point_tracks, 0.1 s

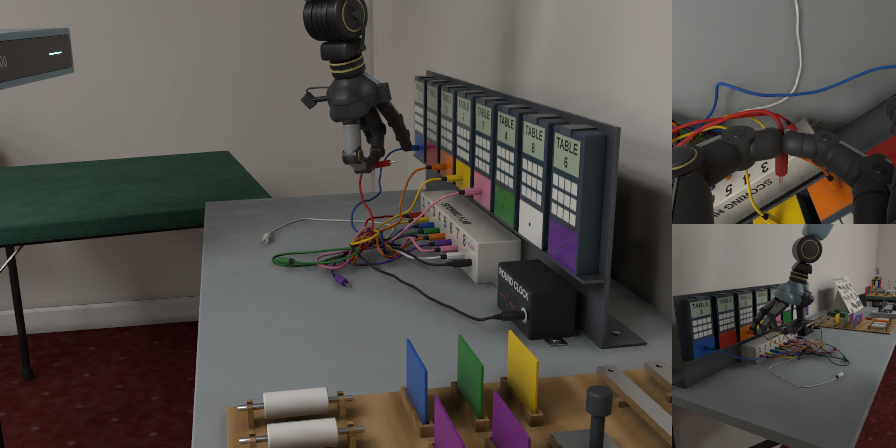R 66 -106 1437, 24 87 43, 41 -49 77, 0, tips 0 -12 158, 30 98 175, 0 8 160, -30 97 175. Base. Camera 411, -3 -96 -27
0: (356.0, 102.9, 1.386)
1: (369.2, 167.1, 1.430)
2: (373.3, 162.3, 1.445)
3: (0.000, -0.012, 0.158)
4: (0.030, 0.098, 0.175)
5: (0.000, 0.008, 0.160)
6: (-0.030, 0.097, 0.175)
base: (0.000, 0.000, 0.000)

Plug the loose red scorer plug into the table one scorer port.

0: (361.0, 98.0, 1.440)
1: (372.4, 158.7, 1.492)
2: (373.8, 153.9, 1.508)
3: (0.000, -0.001, 0.151)
4: (0.030, 0.101, 0.173)
5: (0.000, -0.009, 0.149)
6: (-0.030, 0.102, 0.173)
